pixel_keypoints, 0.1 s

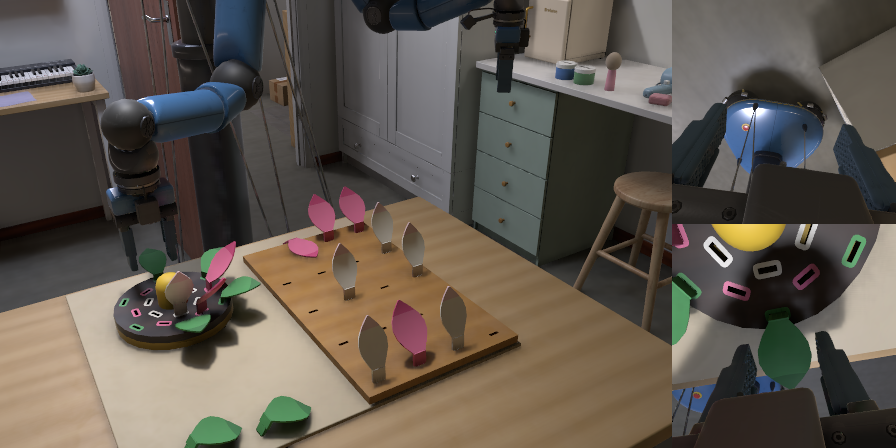R -300 52 1068, 4 89 45, -88 24 -42, 53. L 376 -322 1470, 3 89 45, -19 45 -87, 94. Base. Camera 581, -3 -89 -45

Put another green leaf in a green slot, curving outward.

R304446500339537501292555499 L669204500 B500500500
